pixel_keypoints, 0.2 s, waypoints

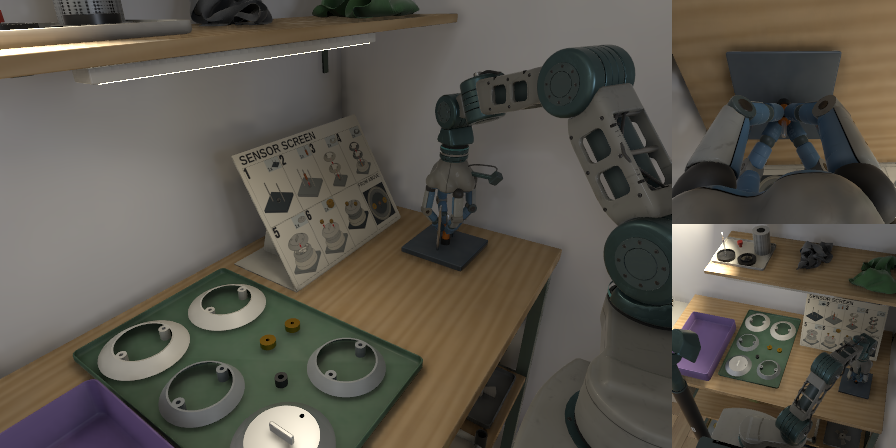R 256 2 1027, 3 90 44, -99 7 -8, 9, tips 0 -14 156, 14 0 156, 0 15 156, -14 0 156. Base. Camera 532, -3 -89 -45

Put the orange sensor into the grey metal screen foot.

R615424498618497498602498498t500498500i502500500m500502500r498500500 B500500500
